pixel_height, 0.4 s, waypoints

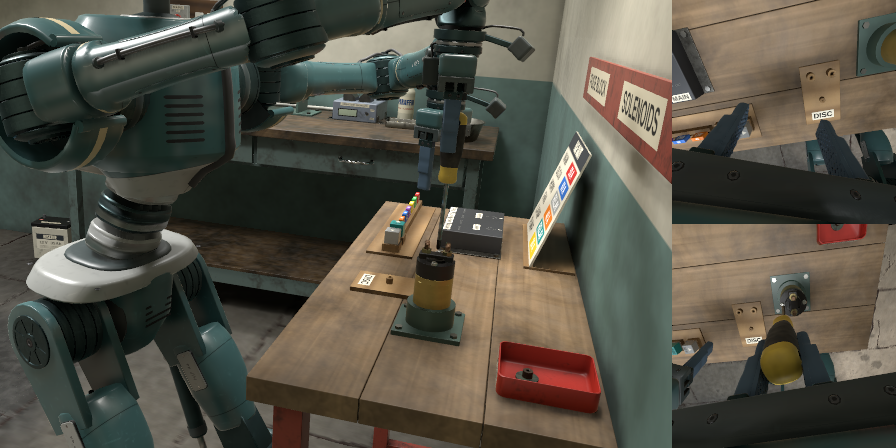R 167 150 905, 0 100 0, -14 0 -99, 29. L 189 245 1085, -1 100 1, -63 0 -78, 74. Base. Camera 428, 2 30 96, 100 -6 0

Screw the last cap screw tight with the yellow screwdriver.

R447142276500498500471 L436178182
